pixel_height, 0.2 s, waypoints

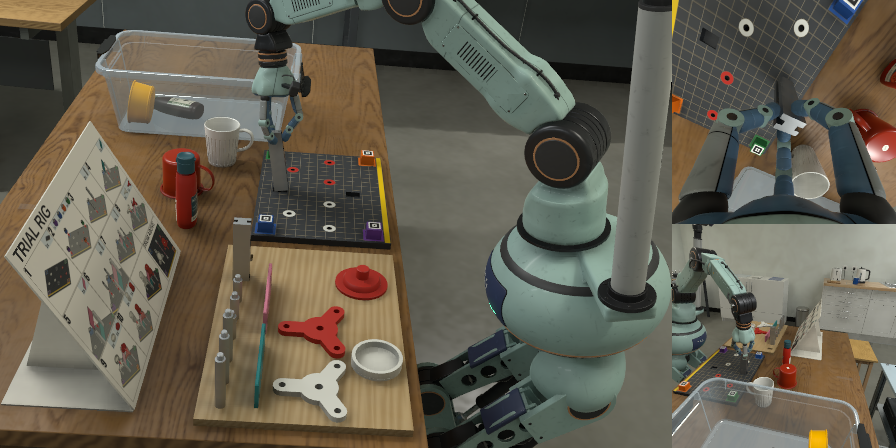R -65 727 1533, 12 98 -18, -99 12 -3, 18, tips 0 -13 146, 16 9 146, -17 9 146. Base. Camera 862, 4 52 85, 100 -8 0

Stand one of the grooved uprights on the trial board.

R275134134500500500485t500508496i483494491m516495492 B500500500
